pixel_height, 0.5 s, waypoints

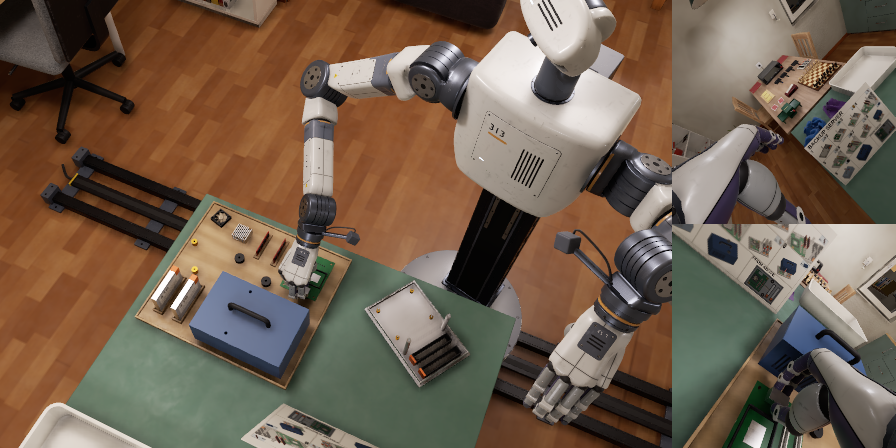R -46 1430 668, -3 100 -7, -41 -7 -91, 13, tips 15 32 124, 23 60 125, 7 60 125, -10 41 57, -22 41 53. L 336 884 285, 0 100 0, 62 0 79, 96, tips 15 12 123, 21 -106 124, 4 -106 125, -13 -107 122, -28 -104 102. Base. Camera 1487, 2 86 51, 100 -3 0

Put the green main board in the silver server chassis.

R320285073501454500487t502516494i499492498m499492497r500501498l500500499 L552371603 B500500500
